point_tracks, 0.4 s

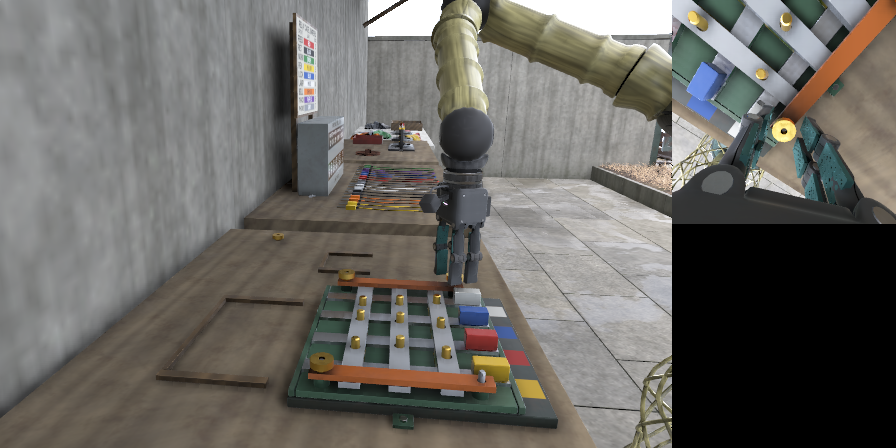R 208 77 863, -1 96 26, -27 -26 93, 38. Base. Camera 373, 1 -97 -26
0: (459.8, 200.2, 0.831)
1: (463.1, 273.4, 0.835)
2: (446.5, 262.0, 0.890)
base: (0.000, 0.000, 0.000)

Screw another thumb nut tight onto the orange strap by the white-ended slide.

0: (459.5, 200.3, 0.831)
1: (471.4, 270.3, 0.850)
2: (437.9, 264.9, 0.875)
